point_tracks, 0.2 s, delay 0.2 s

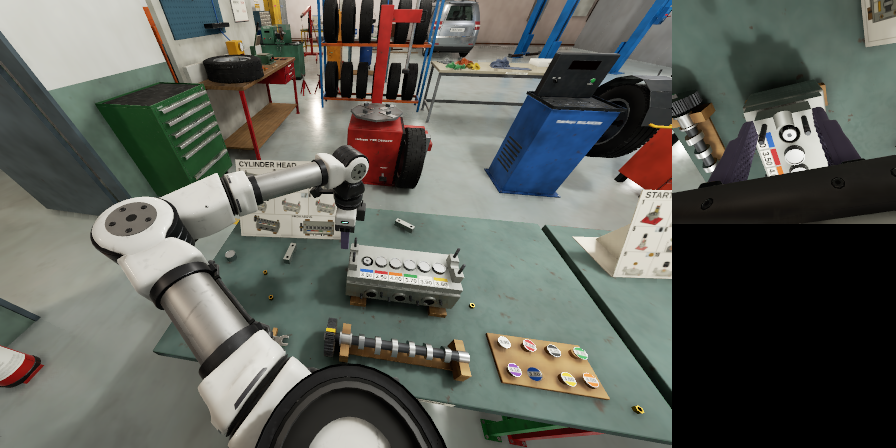R 29 34 632, 0 72 70, 15 -69 71, 57. Base. Camera 1477, 0 -72 -69
0: (346.7, 201.7, 0.548)
1: (343.6, 245.3, 0.605)
2: (346.7, 225.4, 0.659)
base: (0.000, 0.000, 0.000)

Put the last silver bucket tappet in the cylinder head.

0: (309.2, 206.2, 0.583)
1: (309.5, 247.1, 0.639)
2: (315.1, 228.1, 0.694)
